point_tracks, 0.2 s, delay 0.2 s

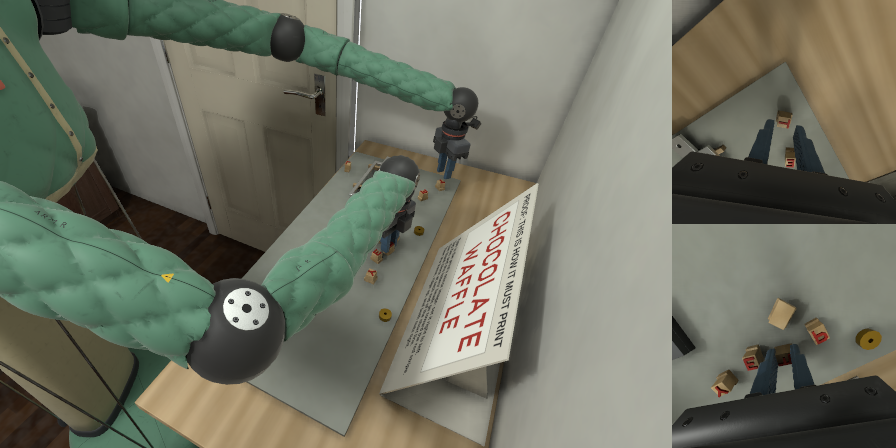R 133 51 944, -1 74 67, 72 -46 51, 19. L 324 -157 1120, -1 74 67, 32 64 -70, 28. Base. Camera 709, 1 -74 -67
0: (393.3, 206.7, 0.863)
1: (382.9, 247.2, 0.934)
2: (393.0, 239.7, 0.954)
10: (452.1, 134.3, 1.040)
11: (447.7, 174.8, 1.104)
12: (439.3, 166.1, 1.137)
base: (0.000, 0.000, 0.000)

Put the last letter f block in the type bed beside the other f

0: (392.6, 193.2, 0.832)
1: (382.5, 235.4, 0.904)
2: (391.8, 229.4, 0.920)
10: (452.2, 134.3, 1.040)
11: (447.7, 174.8, 1.104)
12: (439.3, 166.1, 1.137)
base: (0.000, 0.000, 0.001)
